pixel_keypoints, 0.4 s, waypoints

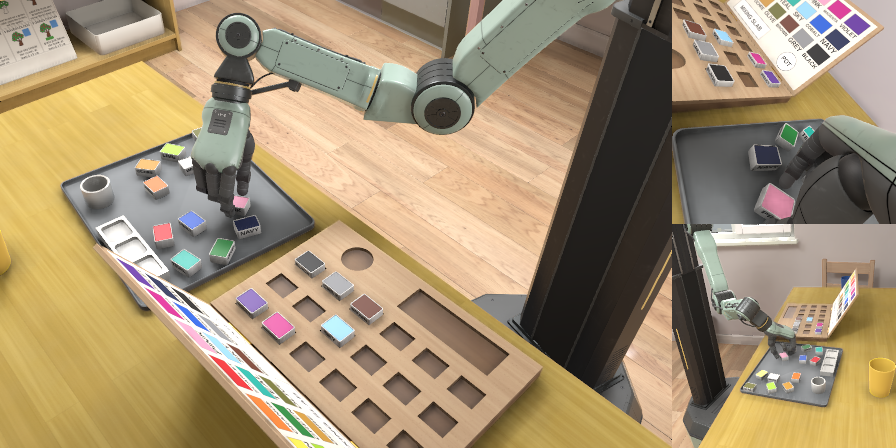R -171 -45 1087, 0 73 68, -28 66 -70, 22, tips 19 28 149, 20 85 150, 8 52 89, -13 48 80. Base. Camera 1607, 0 -73 -68

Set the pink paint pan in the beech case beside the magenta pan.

R392373500403451497396469503t500506500i501493500m500500500r500499500
